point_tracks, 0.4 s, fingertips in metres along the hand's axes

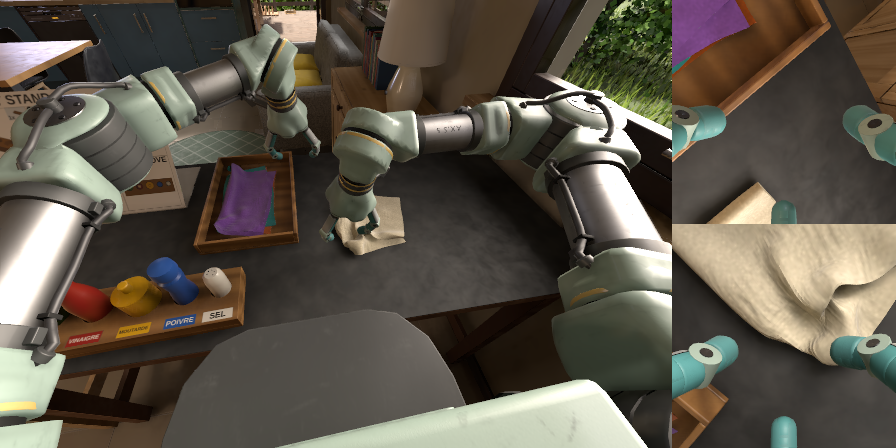R 16 1 543, -11 47 87, 27 86 -43, 65, tips 0 -40 147, 35 20 146, -35 20 146. L -105 -202 632, 1 28 96, -7 -96 28, 81, tips 0 49 147, 42 -24 146, -42 -24 147. Base. Head -10 48. Camera 478, 0 -66 -75
0: (351.4, 191.7, 0.438)
1: (337.0, 207.4, 0.561)
2: (348.0, 240.5, 0.524)
3 thumb: (0.000, -0.040, 0.147)
4 index: (0.035, 0.020, 0.146)
5 middle: (-0.035, 0.020, 0.146)
10: (284.8, 110.9, 0.517)
11: (293.9, 127.9, 0.647)
12: (294.8, 161.9, 0.618)
13 thumb: (0.000, 0.049, 0.147)
14 index: (0.042, -0.024, 0.146)
15 middle: (-0.042, -0.024, 0.147)
base: (0.000, 0.000, 0.000)
head: (-0.175, 0.839)

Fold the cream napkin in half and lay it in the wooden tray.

0: (363.3, 191.9, 0.423)
1: (345.6, 208.9, 0.546)
2: (355.2, 243.3, 0.507)
4 index: (0.036, 0.021, 0.146)
10: (320.0, 119.7, 0.520)
11: (323.9, 136.5, 0.649)
12: (323.4, 170.4, 0.617)
14 index: (0.042, -0.024, 0.147)
15 middle: (-0.042, -0.025, 0.147)
head: (-0.176, 0.839)
